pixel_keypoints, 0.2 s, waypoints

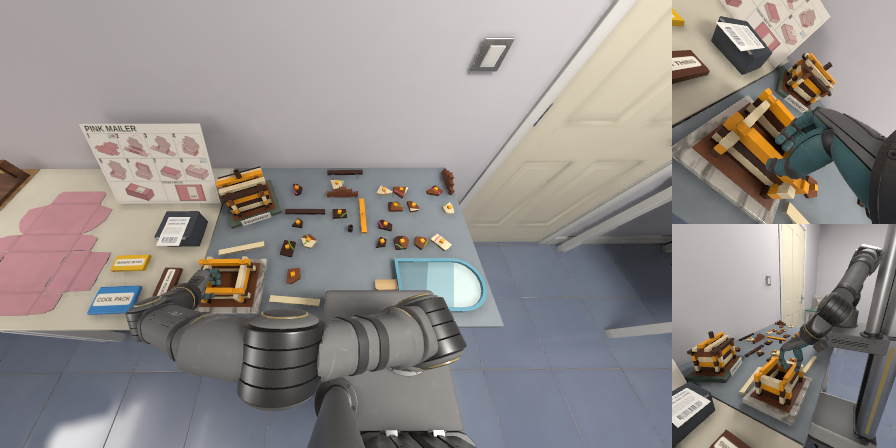R -343 180 625, 3 52 85, 0 -85 52, 22, tips 12 22 105, 18 56 105, 3 56 105. Base. Head 0 58. Camera 744, 0 -53 -85

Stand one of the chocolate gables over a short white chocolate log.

R359553485381591483385564491t500500500i500500500m500500500 B500500500
